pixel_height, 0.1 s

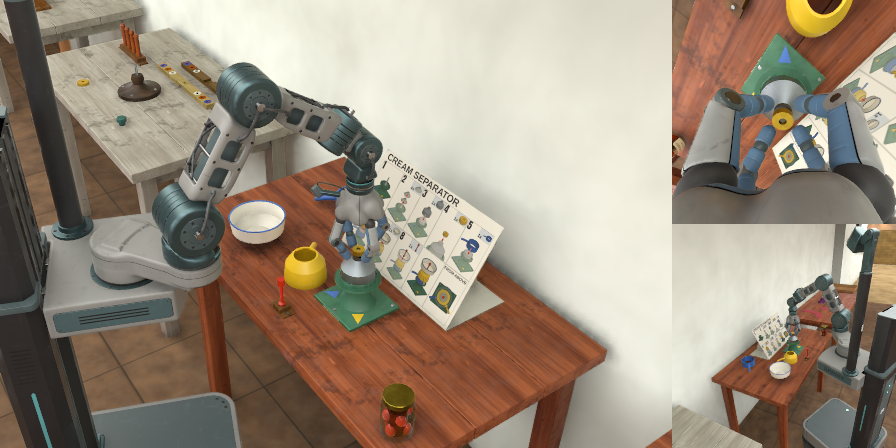R 49 1057 1405, 0 100 0, 89 0 47, 42, tips 0 -30 158, 31 0 157, 0 30 158, -30 0 157. Base. Camera 1216, 0 58 82, 100 0 0

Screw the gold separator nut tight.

R358247158500446500499t500500500i499500499m500500500r500500500
